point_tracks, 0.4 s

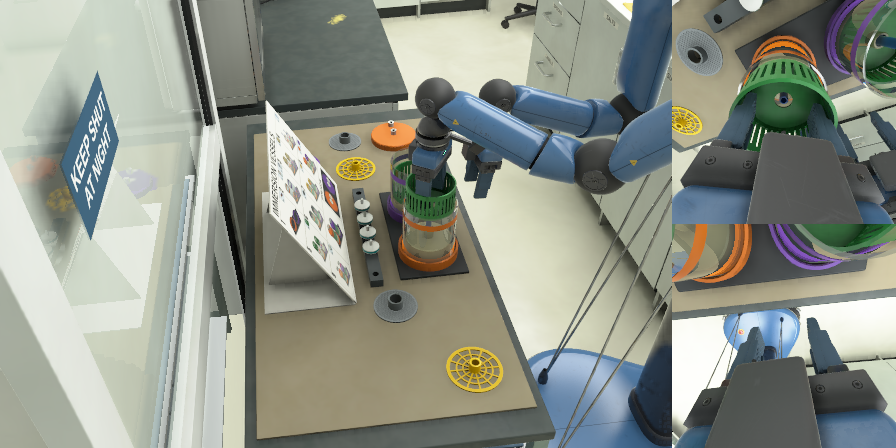R 318 -90 1505, -6 77 64, -18 -64 75, 54. L 197 -66 1383, 5 76 64, 48 -58 65, 65. Base. Camera 1026, -5 -77 -64
0: (485.8, 138.8, 1.428)
1: (480.4, 193.5, 1.477)
2: (469.4, 174.1, 1.532)
10: (431.9, 143.2, 1.305)
11: (437.1, 180.5, 1.410)
12: (421.5, 202.9, 1.355)
base: (0.000, 0.000, 0.000)

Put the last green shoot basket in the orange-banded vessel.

0: (485.8, 138.9, 1.428)
1: (480.4, 193.5, 1.477)
2: (469.4, 174.2, 1.532)
10: (431.0, 164.1, 1.337)
11: (436.4, 198.6, 1.443)
12: (420.5, 222.1, 1.386)
